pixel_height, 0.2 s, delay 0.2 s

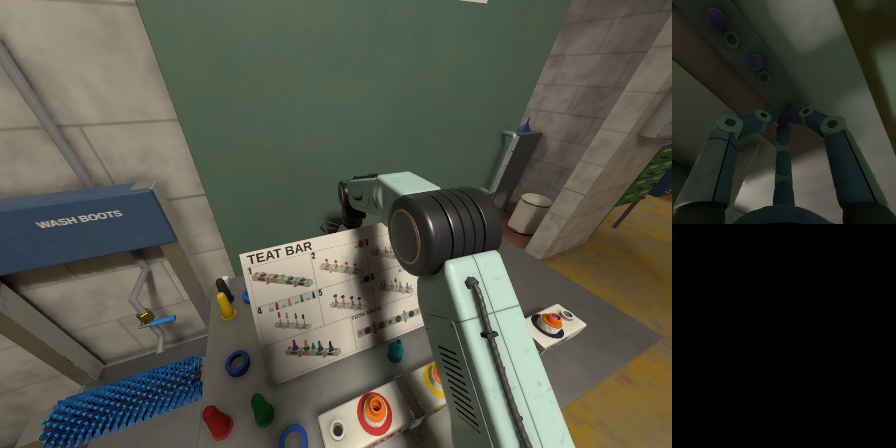R 49 525 552, 0 100 0, 73 -1 68, 12, tips 0 -15 146, 12 6 147, -12 6 146. Base. Camera 574, 0 56 83, 100 0 0

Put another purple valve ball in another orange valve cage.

R377248077499507499488t500502498i495498498m503498498 B500500500
